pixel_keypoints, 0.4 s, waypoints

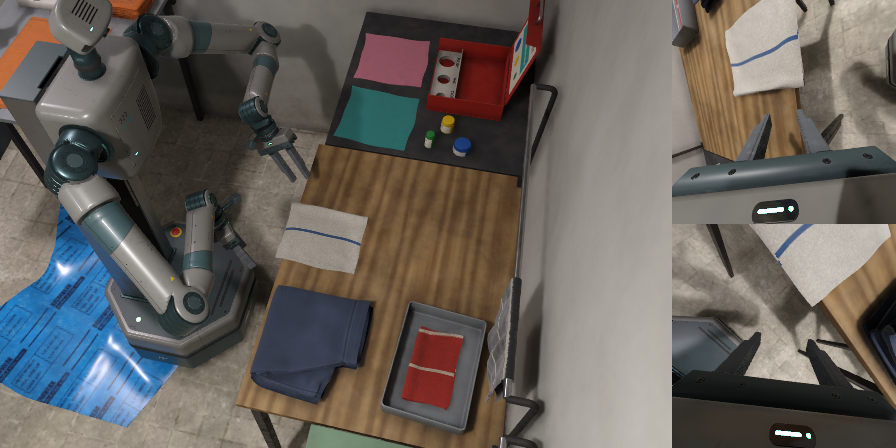R -274 93 1896, 38 58 72, 42 59 -69, 85. L -116 -153 1968, 50 71 50, -80 16 58, 48. Base. Camera 2436, -2 -54 -84

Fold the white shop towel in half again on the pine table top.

R390515511410539504423556502 L430397516447442513463432506 B500500500
